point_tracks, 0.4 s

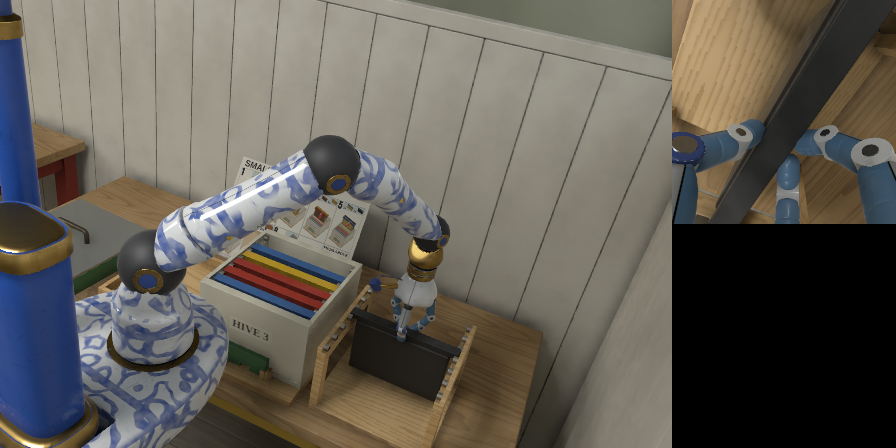R 154 232 1304, -14 85 50, 43 -40 81, 20, tips 0 -24 147, 11 10 143, -11 10 144. Base. Camera 1714, 14 -86 -49
0: (416.4, 284.5, 1.244)
1: (402.0, 333.2, 1.288)
2: (408.0, 323.2, 1.320)
3: (0.000, -0.024, 0.147)
4: (0.011, 0.010, 0.143)
5: (-0.011, 0.010, 0.144)
base: (0.000, 0.000, 0.000)

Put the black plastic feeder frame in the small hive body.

0: (417.3, 280.2, 1.239)
1: (403.9, 327.3, 1.289)
2: (407.6, 321.2, 1.309)
3: (0.000, -0.008, 0.140)
4: (0.008, -0.001, 0.140)
5: (-0.007, -0.002, 0.140)
